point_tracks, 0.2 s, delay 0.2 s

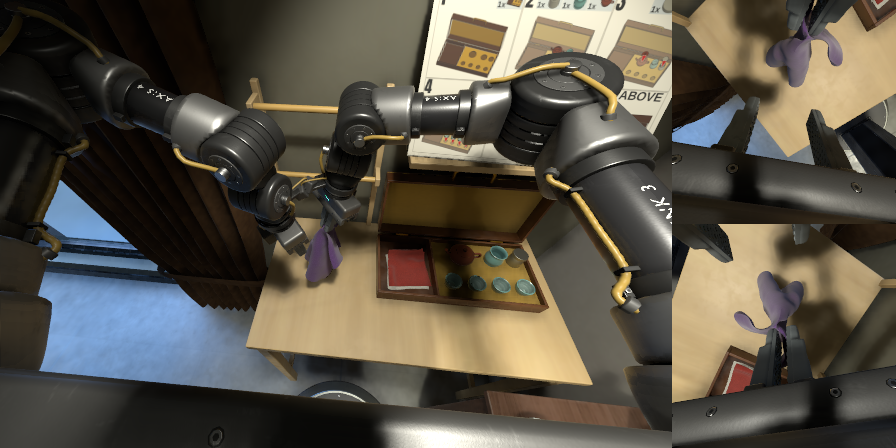R -22 1 608, -22 60 77, -58 -71 39, 8. L -94 39 572, 10 42 90, 57 72 -40, 50. Base. Head 5 52. Camera 758, 0 -62 -78
0: (336.8, 188.7, 0.515)
1: (329.2, 227.5, 0.603)
2: (322.7, 219.4, 0.613)
10: (277.9, 216.8, 0.464)
11: (301.8, 251.7, 0.558)
12: (286.1, 228.8, 0.586)
base: (0.000, 0.000, 0.000)
head: (0.079, 0.899)

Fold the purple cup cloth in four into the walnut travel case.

0: (336.3, 188.3, 0.516)
1: (328.8, 227.1, 0.603)
2: (322.3, 219.2, 0.614)
10: (266.0, 217.8, 0.454)
11: (292.6, 253.7, 0.547)
12: (278.7, 229.5, 0.577)
head: (0.078, 0.898)
